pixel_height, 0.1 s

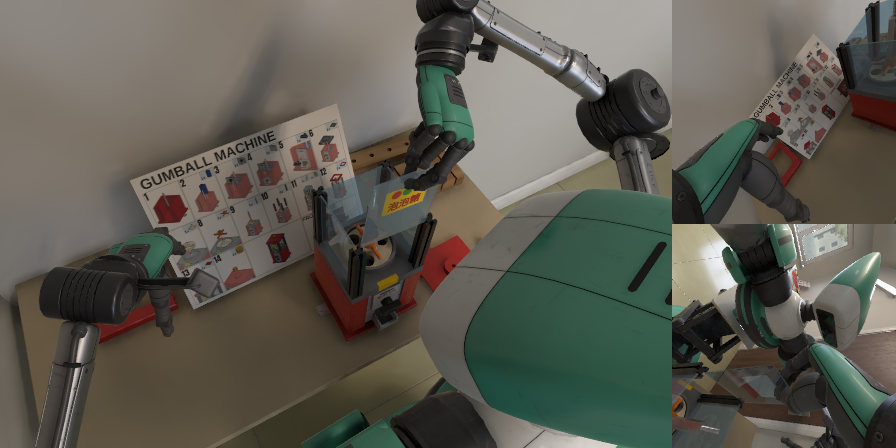R 107 483 396, -46 82 -34, 45 -11 -89, 0, tips 15 39 124, 23 51 126, 6 53 125, -10 43 56, -22 42 51. L -227 608 300, -1 100 0, 9 0 -100, 96, tips 15 16 121, 21 -108 123, 4 -110 123, -13 -111 119, -28 -108 100. Base. Camera 925, 1 83 56, 100 -1 0

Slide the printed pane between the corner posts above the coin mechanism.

R413179438501499499500t503516494i498490496m500493496r500500500l501500500 L171286316t500500500i500496497m500500500r500500500l500500500 B500500500
